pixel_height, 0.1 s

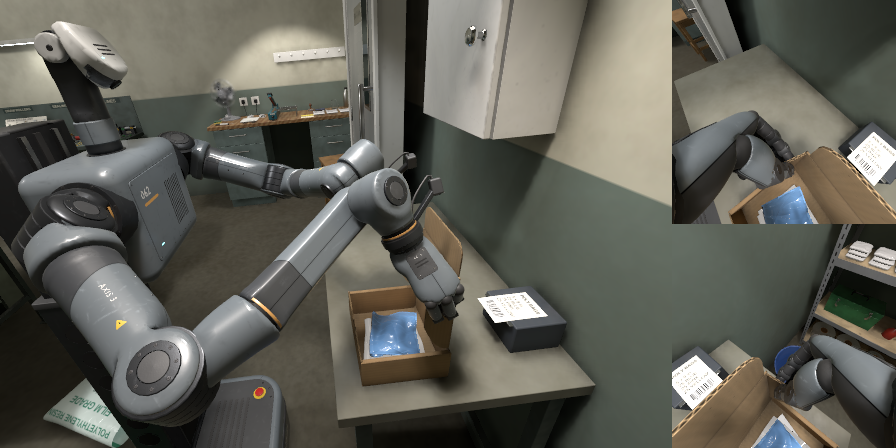R 158 379 411, 30 88 38, 33 28 -90, 0, tips 16 39 124, 24 53 125, 6 54 124, -13 54 119. L 139 383 612, 35 81 -47, -18 -43 -89, 1, tips 16 -38 123, 24 -53 124, 6 -57 124, -13 -42 56. Base. Camera 589, -4 47 88, 100 8 0

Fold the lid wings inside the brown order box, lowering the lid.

R439296204506515496500t504527488i499483492m500493498r500497500 L407243201490484495499t505474489i499510496m500516493r500500501 B500500500
